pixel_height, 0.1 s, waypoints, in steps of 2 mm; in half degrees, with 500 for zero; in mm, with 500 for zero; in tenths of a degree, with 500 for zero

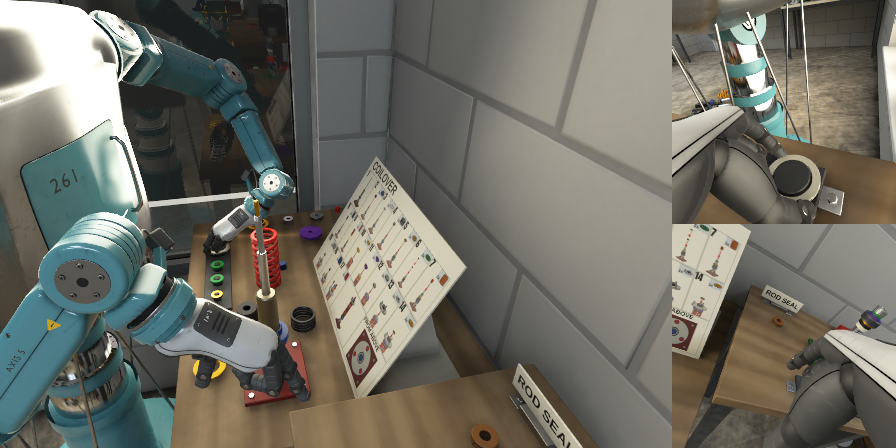R -95 409 328, 2 99 14, 99 0 -16, 72, tips 15 -12 123, 16 105 124, 6 44 74. L -295 604 905, -44 85 29, 55 0 83, 33, tips 15 -14 124, 15 -79 125, 7 -43 67. Base. Camera 1329, 0 51 86, 100 0 0

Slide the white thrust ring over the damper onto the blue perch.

R252385460500500500499t500500500i500500500m500500500 L217238373500500500485t500487498i501514498m500500498 B500500500
